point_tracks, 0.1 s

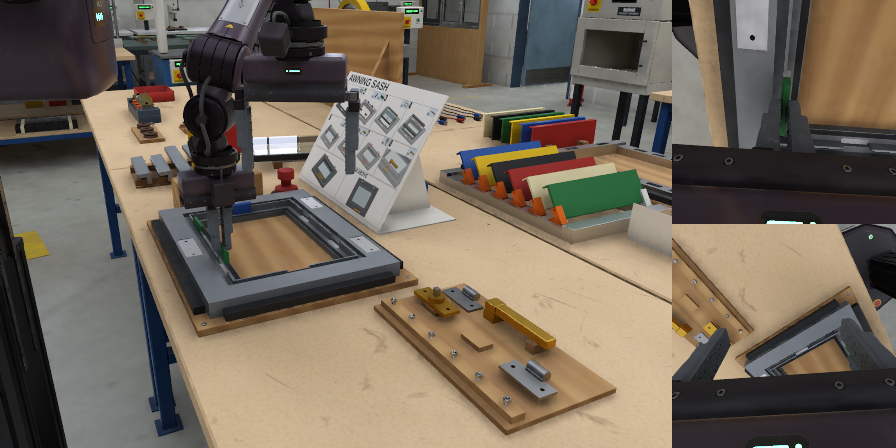R -44 -73 678, 0 93 37, -100 -3 7, 110. L -186 30 935, 0 93 37, 90 -16 40, 6. Base. Camera 452, 0 -93 -37
0: (295.0, 54.6, 0.633)
1: (353.0, 161.6, 0.673)
2: (243.3, 159.3, 0.683)
10: (214.7, 170.1, 0.890)
11: (228.4, 239.9, 0.941)
12: (212.3, 242.7, 0.930)
base: (0.000, 0.000, 0.000)

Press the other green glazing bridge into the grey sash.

0: (294.7, 54.6, 0.633)
1: (352.8, 161.6, 0.673)
2: (243.0, 159.3, 0.683)
10: (214.9, 170.4, 0.891)
11: (226.7, 240.4, 0.940)
12: (214.3, 242.6, 0.932)
base: (0.000, 0.000, -0.001)
